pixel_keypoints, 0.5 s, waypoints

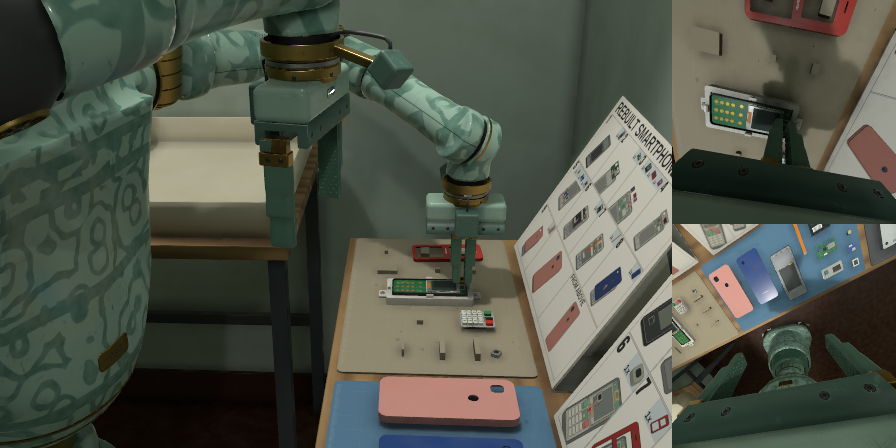R -25 -15 720, 2 92 39, -32 38 -87, 110. L 188 74 1193, 2 92 39, 100 2 -8, 6. Base. Camera 575, -2 -92 -39

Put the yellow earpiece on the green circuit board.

R467276500 L627468503634580503613579503
